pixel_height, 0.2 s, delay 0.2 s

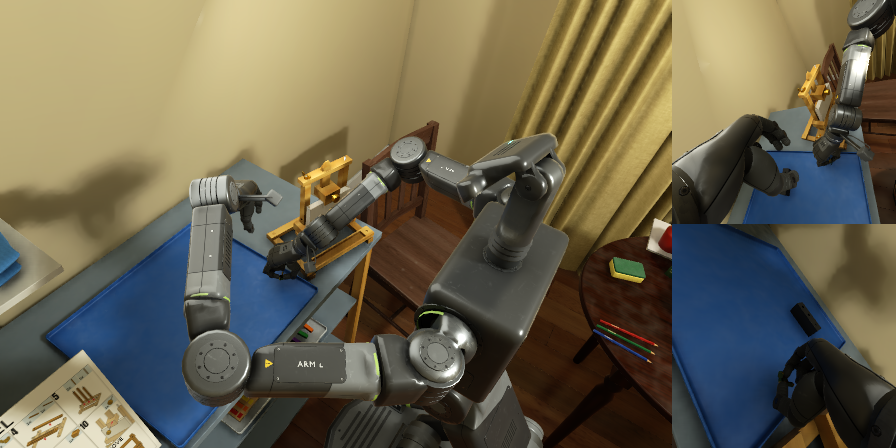R -80 1102 842, 0 100 1, -100 0 6, 1, tips 18 34 106, 18 57 108, 6 45 62, -10 42 56, -22 42 51. L -132 767 750, 12 99 11, -5 12 -99, 40, tips 15 -20 124, 23 -74 125, 6 -75 125, -10 -41 66, -22 -39 59. Base. Camera 1137, 5 72 70, 100 -7 0

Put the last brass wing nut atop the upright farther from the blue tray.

R280277035500500500499t500504499i501495498m500500500r500500500l501499500 L279183382509471477497t500500500i501500500m501500500r500501500l501500500 B500500500
